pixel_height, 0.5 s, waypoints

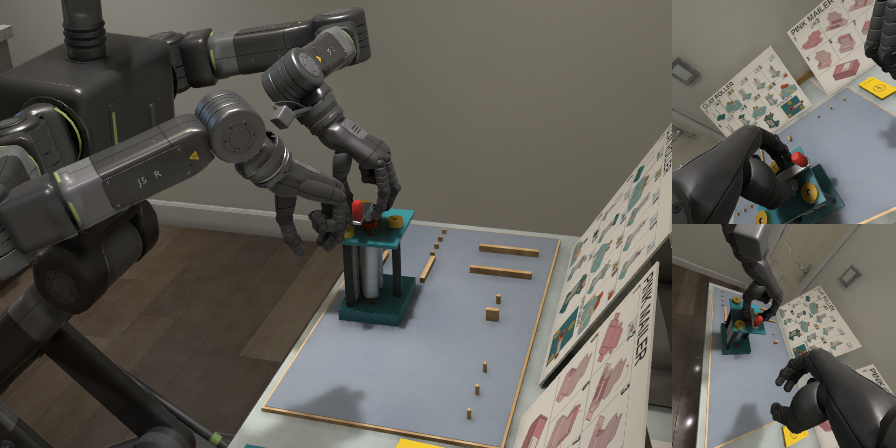R -64 576 1094, 0 100 0, 86 0 51, 23, tips 15 28 124, 24 65 125, 6 65 125, -10 40 66, -21 39 60. L 9 619 1285, 1 100 -4, -95 2 30, 24, tips 15 -27 124, 24 -66 125, 7 -66 126, -10 -41 63, -22 -40 57. Base. Camera 821, -3 45 89, 100 6 0

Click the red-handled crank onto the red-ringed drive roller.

R312243245500500500499t500500500i500501500m500500500r500500499l500500500 L366194215503500501482t500492500i500511500m500511499r500501503l501501503 B500500500
